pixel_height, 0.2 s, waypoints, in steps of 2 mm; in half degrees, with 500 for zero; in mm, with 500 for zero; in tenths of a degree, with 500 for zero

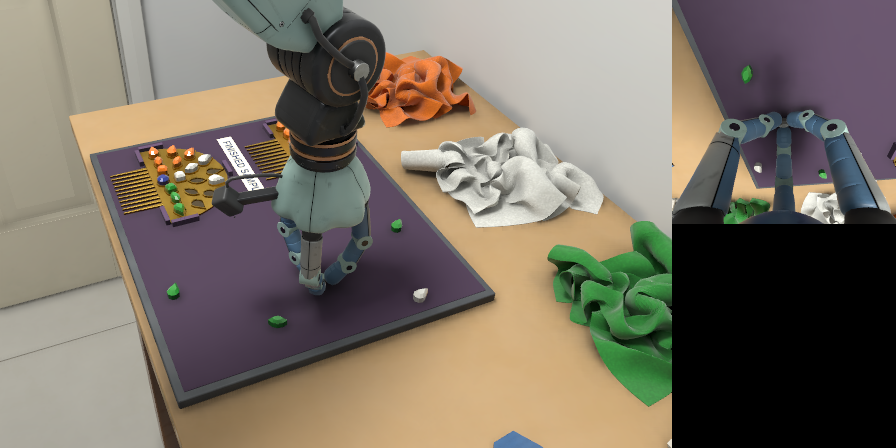R 1 501 528, 0 100 0, 20 0 98, 9, tips 0 -12 146, 11 6 146, -11 6 147. Base. Camera 1335, 2 63 77, 100 -3 0

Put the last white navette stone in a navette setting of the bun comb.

R316261424500500500491t500501500i497498499m503498499 B501501500
